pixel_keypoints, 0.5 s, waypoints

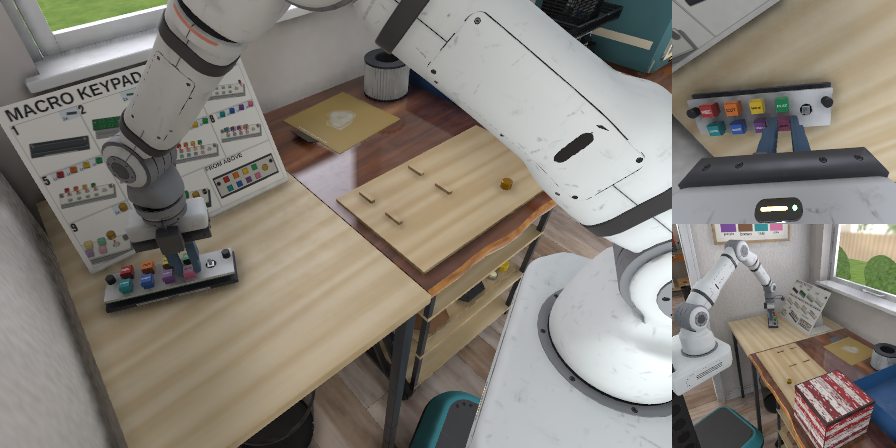R -247 69 701, 3 72 70, 96 -21 18, 17. Base. Camera 577, -4 -72 -70

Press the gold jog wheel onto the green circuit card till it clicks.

R330480497335565496367555500 B500500500
